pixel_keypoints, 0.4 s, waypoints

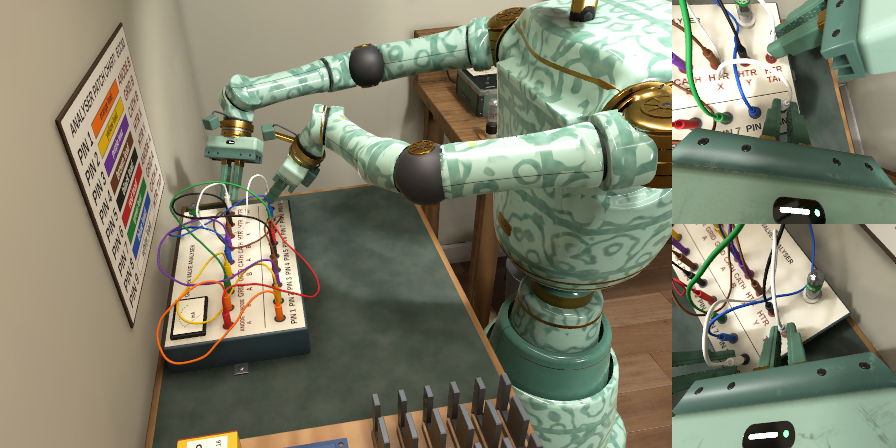R -223 -60 1170, -11 99 -5, -97 -9 22, 10. L -132 -61 1169, -56 58 60, 24 -57 78, 10. Base. Camera 699, -6 -82 -56

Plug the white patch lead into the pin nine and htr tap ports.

R400373502398458503388458501 L465399500437451497435459503 B500500500
